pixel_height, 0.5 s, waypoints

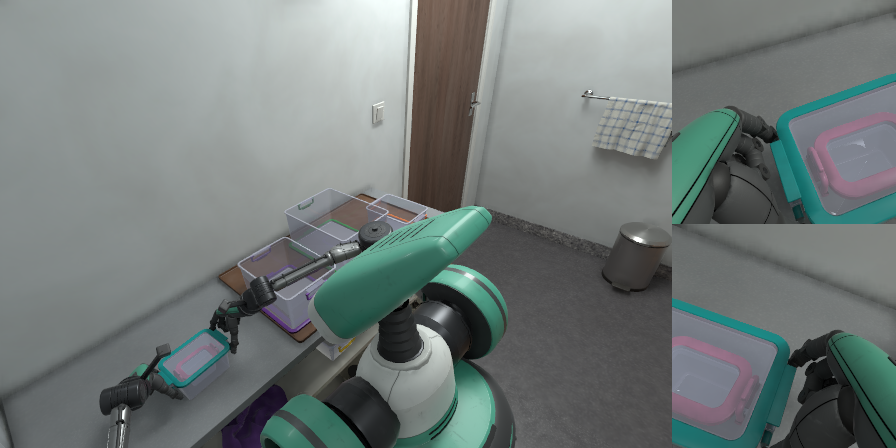R -367 809 695, -27 91 -32, -77 -1 63, 58, tips 15 -3 125, 15 96 125, 6 43 74, -10 40 66, -21 39 59. L -473 811 561, 27 90 33, 78 0 -62, 58, tips 15 3 125, 15 -97 125, 6 -43 74, -10 -40 66, -21 -39 60. Base. Camera 866, -3 54 84, 100 6 0

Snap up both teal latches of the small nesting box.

R222339056500500500488t500506499i500491500m500500500r501500499l500500500 L166384055500500500492t500495500i500508500m501500500l501500500 B500500500
